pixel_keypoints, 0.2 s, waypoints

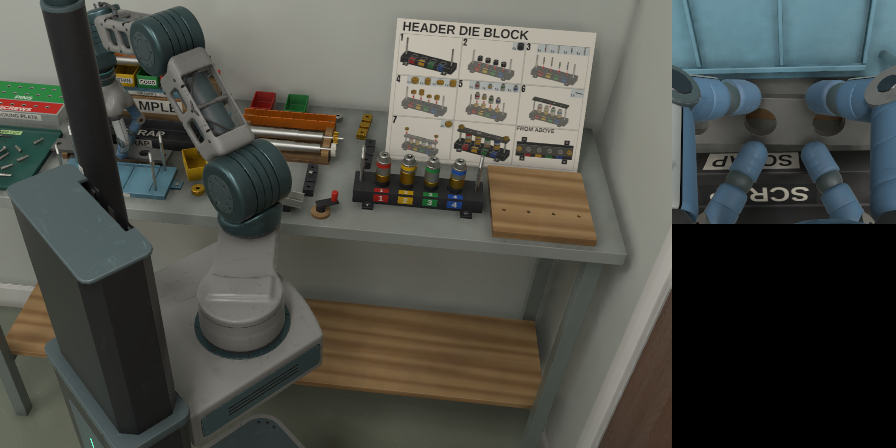R -479 -171 1602, -3 76 65, -61 -53 59, 48, tips 0 -35 155, 34 0 155, 0 32 156, -31 0 155. Base. Camera 963, 3 -76 -65

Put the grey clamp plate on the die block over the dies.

R268300494283381497272364491t500517493i469500485m500469484r530500484 B500500500
